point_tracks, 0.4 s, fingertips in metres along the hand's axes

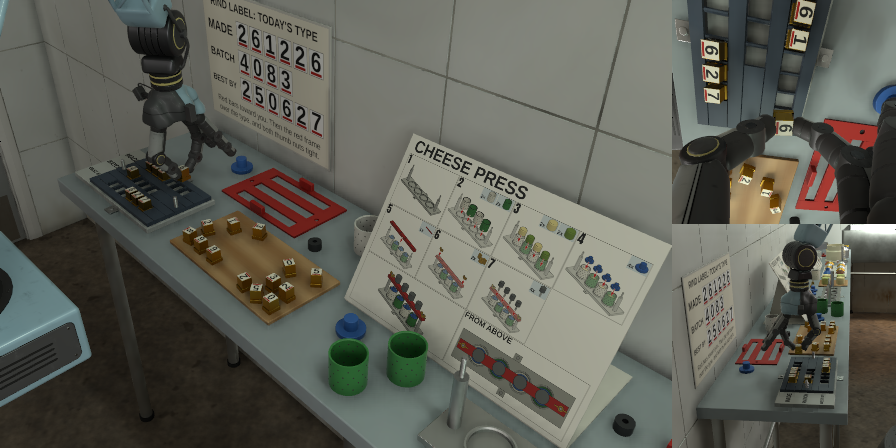R -313 -118 1334, 2 81 59, 63 -46 62, 12, tips 0 -19 175, 30 107 171, 0 17 178, -30 106 171. Camera 735, 1 -83 -56
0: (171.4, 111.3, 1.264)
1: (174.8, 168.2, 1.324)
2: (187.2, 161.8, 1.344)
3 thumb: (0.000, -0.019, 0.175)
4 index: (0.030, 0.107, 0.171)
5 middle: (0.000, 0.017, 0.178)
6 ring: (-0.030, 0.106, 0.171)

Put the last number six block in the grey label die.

0: (170.3, 116.6, 1.277)
1: (176.5, 171.4, 1.342)
2: (184.7, 167.7, 1.353)
3 thumb: (0.000, 0.002, 0.166)
4 index: (0.030, 0.108, 0.171)
5 middle: (0.000, -0.015, 0.162)
6 ring: (-0.030, 0.109, 0.170)
